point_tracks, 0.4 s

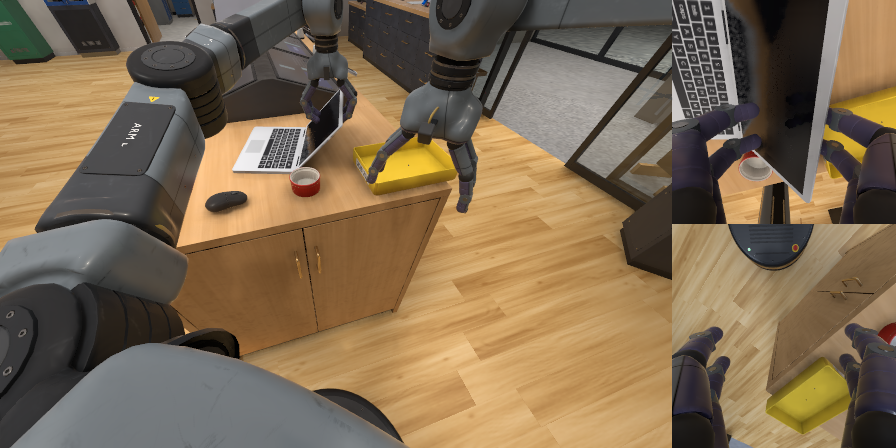R 160 -79 478, 0 67 74, -88 -35 32, 151, tips 22 -87 176, 22 87 176, -22 87 176, -22 -87 176. L -19 -333 771, 3 67 75, 100 0 -4, 58, tips 22 39 165, 22 -39 165, -22 -39 165, -22 39 165. Camera 484, 0 -67 -74
0: (436.0, 122.1, 0.389)
1: (463.4, 196.3, 0.451)
2: (376.0, 169.9, 0.505)
3: (0.022, -0.087, 0.176)
4: (0.022, 0.087, 0.176)
5: (-0.022, 0.087, 0.176)
6: (-0.022, -0.087, 0.176)
10: (326.8, 73.9, 0.681)
11: (341.3, 116.5, 0.769)
12: (316.3, 116.9, 0.772)
13: (0.022, 0.039, 0.165)
14: (0.022, -0.039, 0.165)
15: (-0.022, -0.039, 0.165)
16: (-0.022, 0.039, 0.165)

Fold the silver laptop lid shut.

0: (436.0, 122.1, 0.388)
1: (463.5, 196.4, 0.450)
2: (376.0, 170.0, 0.504)
10: (309.5, 60.5, 0.659)
11: (325.6, 106.4, 0.748)
12: (299.5, 106.2, 0.749)
14: (0.022, -0.039, 0.166)
15: (-0.022, -0.039, 0.166)
16: (-0.022, 0.039, 0.166)
